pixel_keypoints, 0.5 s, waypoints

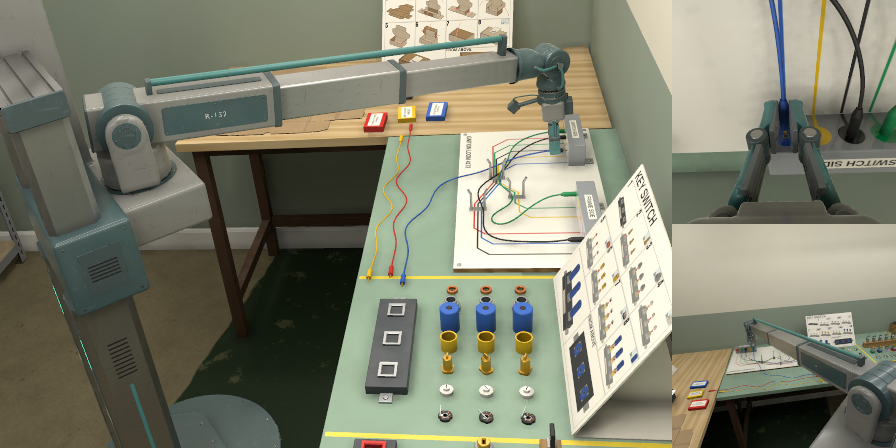R 544 -192 1975, 19 84 51, 16 -54 83, 9. Base. Camera 1005, -12 -84 -53

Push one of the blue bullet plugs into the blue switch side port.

R724317498726386500726381496 B500500500
